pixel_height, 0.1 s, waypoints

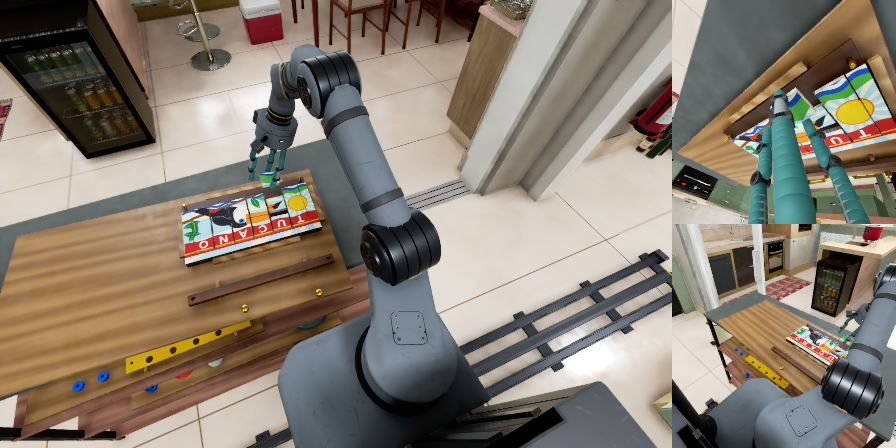R -210 680 638, -34 93 -11, 88 36 30, 58. Base. Camera 767, 0 82 57, 100 0 0

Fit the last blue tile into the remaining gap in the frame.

R263177078500499500493 B500500500
